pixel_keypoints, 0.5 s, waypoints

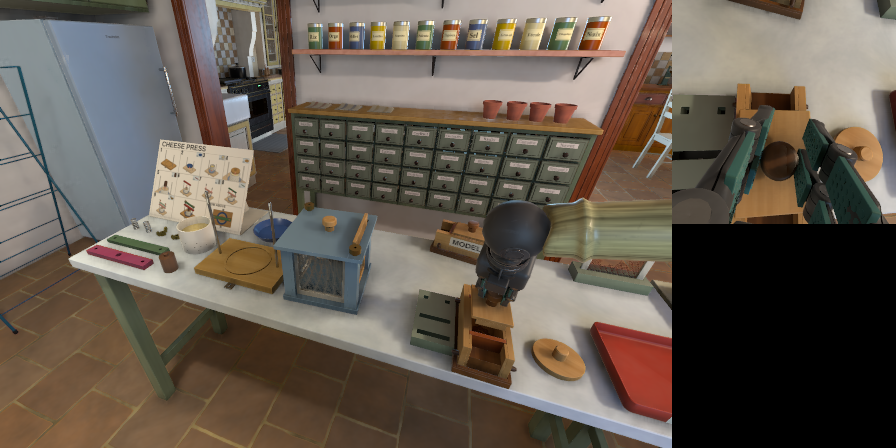R 331 132 625, 30 53 79, 81 29 -51, 30. Base. Camera 581, 0 -86 -51

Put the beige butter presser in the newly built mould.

R664566508646595505668607511 B500500500
